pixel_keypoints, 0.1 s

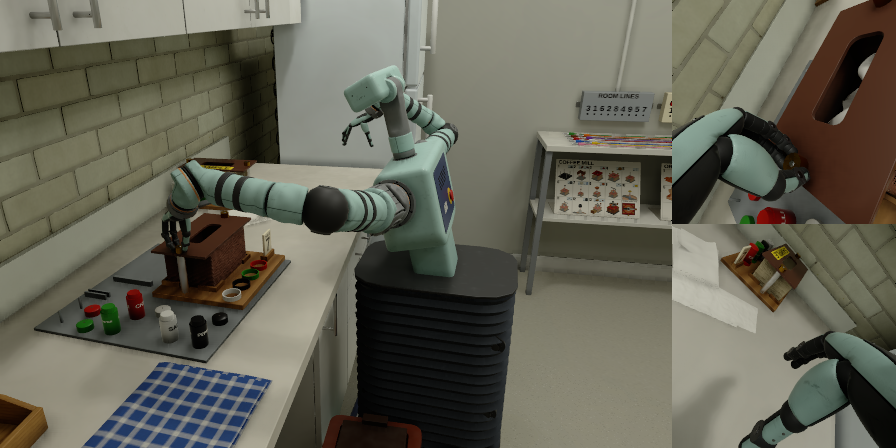R 78 -288 1875, 1 93 38, -95 -10 28, 81, tips 13 -10 103, 18 89 104, 3 90 105. L -358 52 1195, 1 92 38, 78 23 -58, 12, tips 18 -27 104, 20 -54 105, 4 -50 104. Base. Camera 640, -1 -93 -38

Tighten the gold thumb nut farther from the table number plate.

R521328500t500500500 L338458502350535500339529503t500501500i500499500m500498500 B500500500
